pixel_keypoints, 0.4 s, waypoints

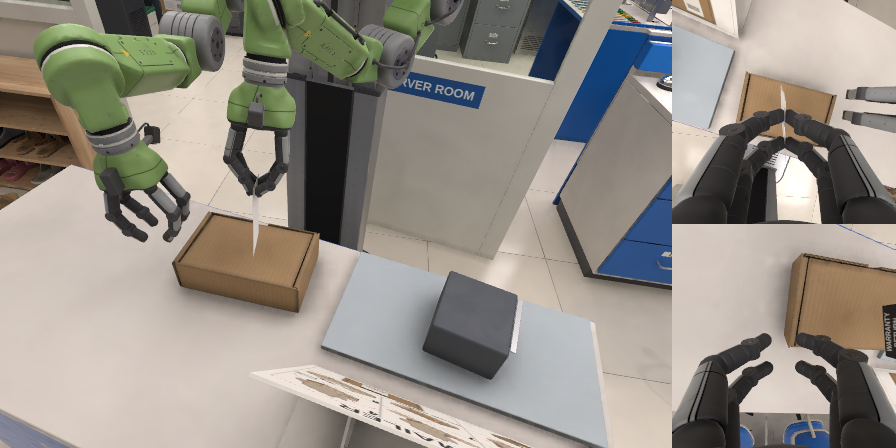R -284 5 628, 7 75 66, 99 0 -11, 26, tips 19 -21 146, 18 21 146, -18 21 146, -18 -21 145. L -121 -63 601, -16 88 45, -99 -13 -10, 0, tips 18 6 146, 18 -6 146, -18 -4 146, -18 7 146. Base. Camera 573, 6 -73 -68

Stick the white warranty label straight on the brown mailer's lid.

R291407501308502501338502500t500498501i500501501m500502501r500498501 L423316534409432512421433523t500490496i500516492m500517492r500485492
